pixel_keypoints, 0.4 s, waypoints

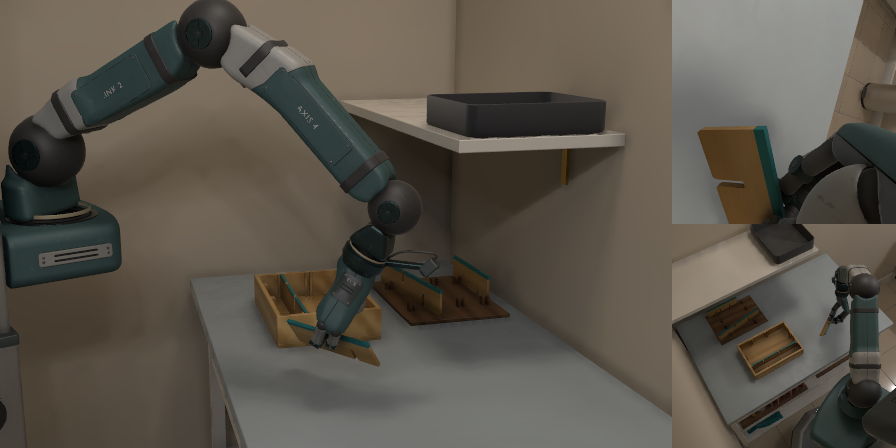R -7 167 1333, -19 52 83, -55 65 -53, 0, tips 15 40 124, 24 55 125, 6 55 125. Base. Camera 1350, 0 -97 -22

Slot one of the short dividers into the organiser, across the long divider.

R522594499500643497499660496t502514495i498492497m499492497
